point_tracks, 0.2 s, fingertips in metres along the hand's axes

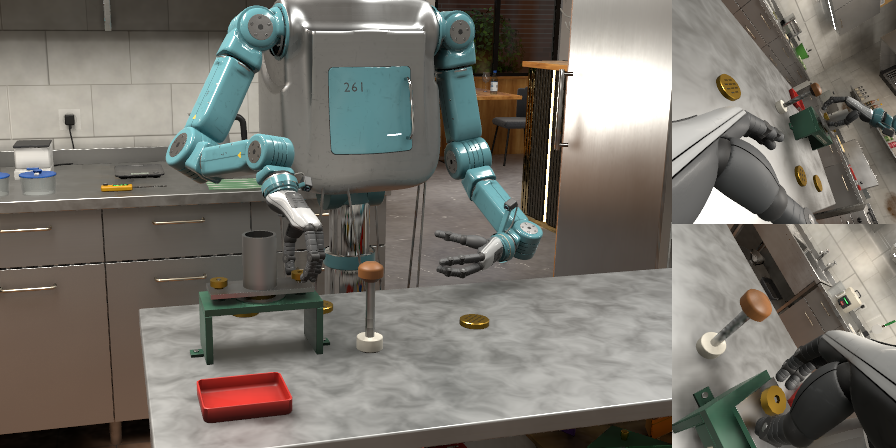R -62 81 1452, -8 99 10, 58 13 -81, 46, tips 16 16 124, 21 77 125, 5 77 125. L 222 53 1753, -99 -13 -4, 3 -52 85, 96, tips 15 12 123, 21 -106 124, 4 -106 125. Base. Camera 556, 1 -97 -23
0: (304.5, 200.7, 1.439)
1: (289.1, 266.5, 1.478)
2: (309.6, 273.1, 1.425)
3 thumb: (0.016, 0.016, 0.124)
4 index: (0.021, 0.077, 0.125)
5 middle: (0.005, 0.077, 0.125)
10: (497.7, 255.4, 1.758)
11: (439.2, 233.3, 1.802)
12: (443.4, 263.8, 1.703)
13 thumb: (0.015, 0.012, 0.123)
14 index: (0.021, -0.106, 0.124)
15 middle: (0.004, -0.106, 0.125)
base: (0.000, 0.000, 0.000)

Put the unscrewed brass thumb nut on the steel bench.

0: (299.9, 201.9, 1.429)
1: (291.2, 266.6, 1.477)
2: (306.1, 274.1, 1.428)
3 thumb: (0.016, 0.020, 0.124)
4 index: (0.021, 0.072, 0.125)
5 middle: (0.005, 0.073, 0.125)
10: (497.9, 255.5, 1.758)
11: (439.3, 233.4, 1.802)
12: (443.5, 263.9, 1.703)
